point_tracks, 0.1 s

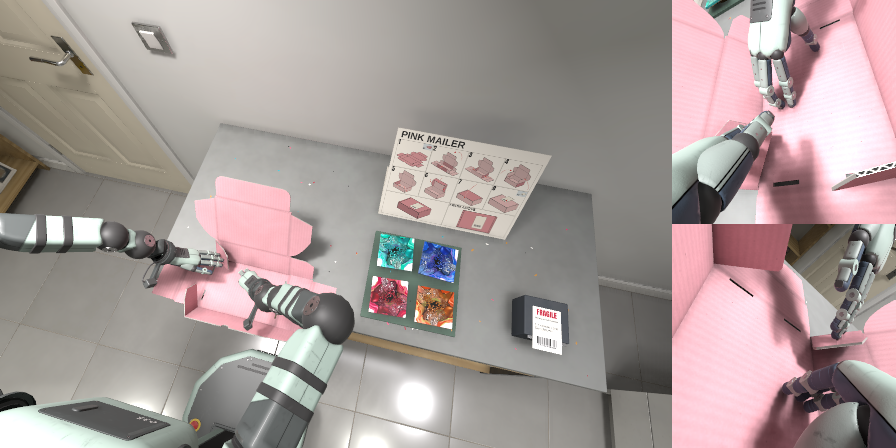R -251 200 1009, -2 38 92, -74 -63 25, 81, tips 13 -10 103, 18 87 105, 2 93 104, -10 91 102. L -424 144 975, -21 60 77, -89 21 -40, 25, tips 47 -87 62, 23 -121 81, 3 -128 86, -15 -122 82. Base. Camera 1819, 0 -39 -92
0: (243.1, 279.6, 0.899)
1: (263.8, 299.8, 0.997)
2: (241.5, 277.4, 1.022)
3: (0.013, -0.010, 0.103)
4: (0.018, 0.087, 0.105)
5: (0.002, 0.093, 0.104)
6: (-0.010, 0.091, 0.102)
10: (185.3, 250.3, 0.883)
11: (182.8, 274.1, 0.966)
12: (199.0, 270.0, 0.985)
13: (0.047, -0.087, 0.062)
14: (0.023, -0.121, 0.081)
15: (0.003, -0.128, 0.086)
16: (-0.015, -0.122, 0.082)
base: (0.000, 0.000, 0.000)

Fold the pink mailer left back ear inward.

0: (243.7, 280.6, 0.904)
1: (264.7, 301.2, 1.001)
2: (242.6, 279.1, 1.028)
4: (0.018, 0.088, 0.104)
5: (0.004, 0.089, 0.105)
10: (195.6, 251.0, 0.896)
11: (193.9, 275.0, 0.981)
12: (209.3, 269.6, 1.000)
13: (0.047, -0.088, 0.063)
15: (0.003, -0.130, 0.085)
16: (-0.015, -0.121, 0.082)
